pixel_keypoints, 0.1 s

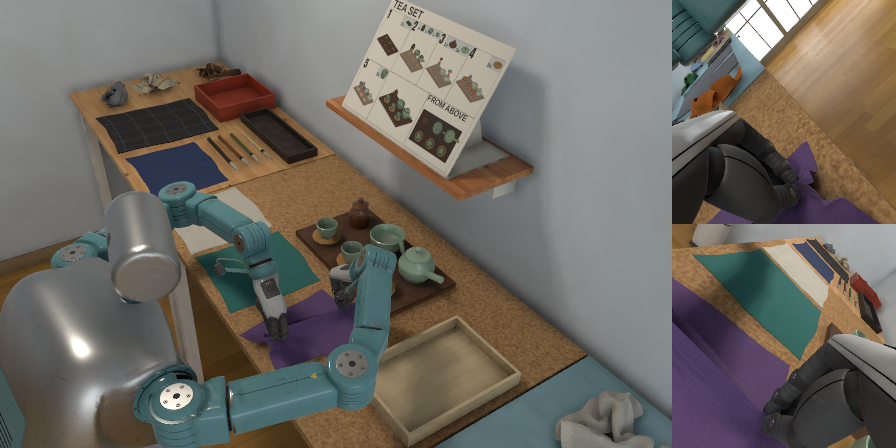R 15 190 1531, -2 80 60, -52 -52 68, 0, tips 16 35 123, 21 47 124, 5 46 122. L -143 248 1448, 0 82 57, -52 -49 70, 0, tips 14 -43 122, 19 -56 125, 4 -54 124. Base. Camera 1098, 1 -81 -59

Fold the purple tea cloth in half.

R506563503t502522491i498484492m500498499 L433606503t503480491i501516493m500505498 B500500500
